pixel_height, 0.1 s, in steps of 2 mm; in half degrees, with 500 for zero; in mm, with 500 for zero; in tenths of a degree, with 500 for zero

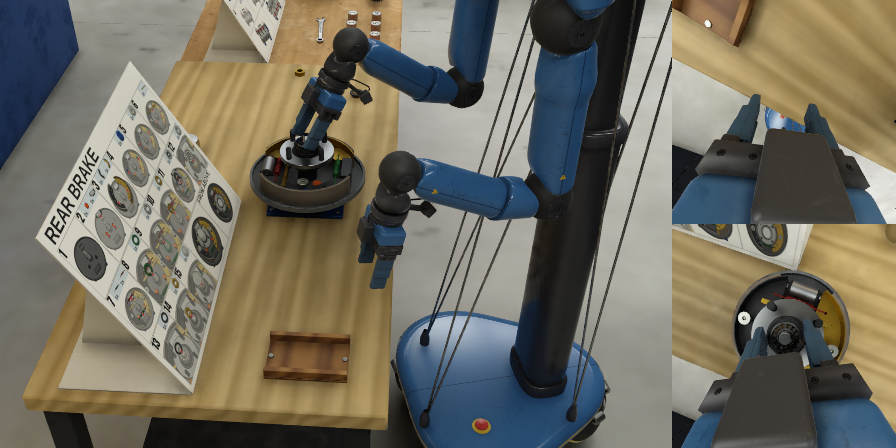R -77 1019 1560, -45 87 -21, -43 0 90, 53. L 59 1090 1208, -20 98 -6, -27 0 96, 65. Base. Camera 2038, -1 63 78, 100 1 0

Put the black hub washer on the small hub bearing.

R304132515 L371269474 B500500500
